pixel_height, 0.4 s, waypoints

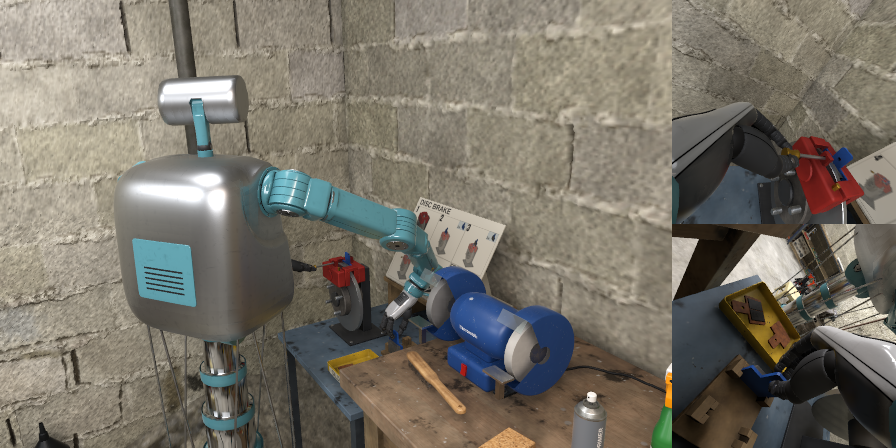R 140 817 1534, -8 97 23, -89 4 -45, 12, tips 15 33 124, 21 61 125, 4 60 125. L -115 641 1662, 86 31 40, 45 -9 -89, 1, tips 16 -35 124, 16 -57 125, 7 -45 63. Base. Camera 909, -2 29 96, 100 5 0

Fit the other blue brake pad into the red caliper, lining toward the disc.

R395332092500500500488t500506500i500494500m500492500 L310267269500500500499t502485495i503515494m500500500
